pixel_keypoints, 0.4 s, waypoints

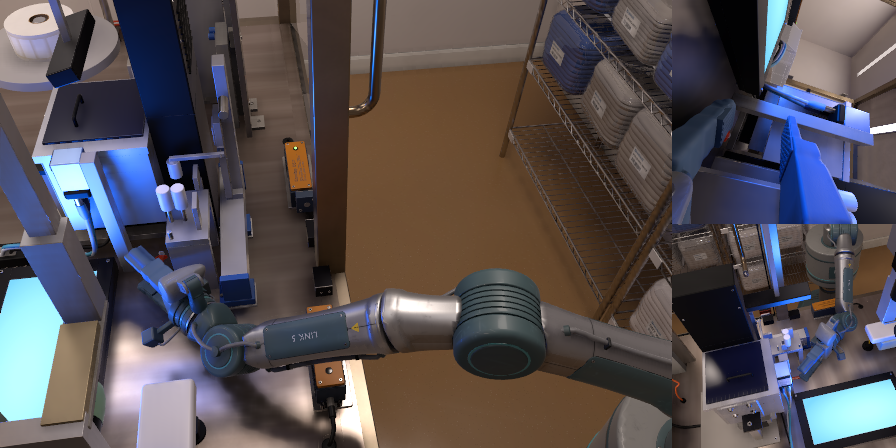R -327 56 986, -73 -51 46, 0 -67 -74, 59. Camera 848, 0 -68 -73

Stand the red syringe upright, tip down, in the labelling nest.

R348616496307582495294534492
